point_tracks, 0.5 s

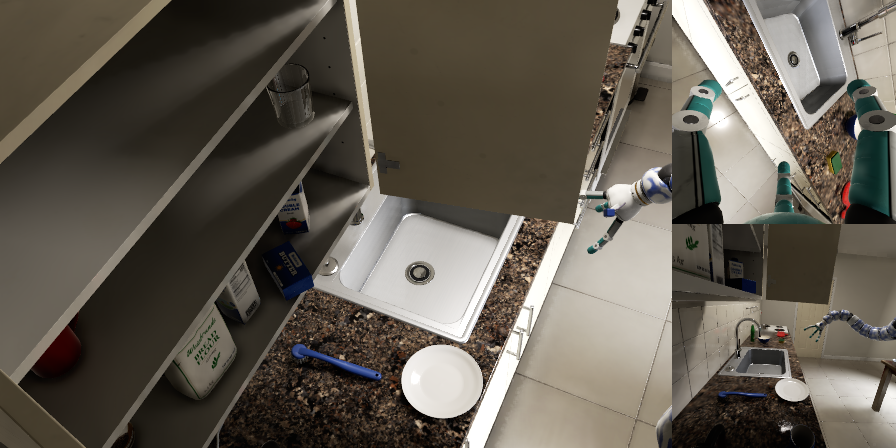R 616 -13 1744, -55 36 76, -7 -92 38, 142, tips 0 -81 147, 71 41 147, -71 41 147. Camera 1643, -13 -63 -77
0: (626.5, 199.0, 1.653)
1: (591.7, 248.4, 1.713)
2: (578.0, 188.0, 1.775)
3: (0.000, -0.081, 0.147)
4: (0.071, 0.041, 0.147)
5: (-0.071, 0.041, 0.147)

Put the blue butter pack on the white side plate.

0: (603.5, 227.3, 1.577)
1: (574.8, 271.8, 1.663)
2: (552.8, 213.9, 1.689)
3: (0.000, -0.077, 0.147)
4: (0.066, 0.038, 0.148)
5: (-0.066, 0.038, 0.148)
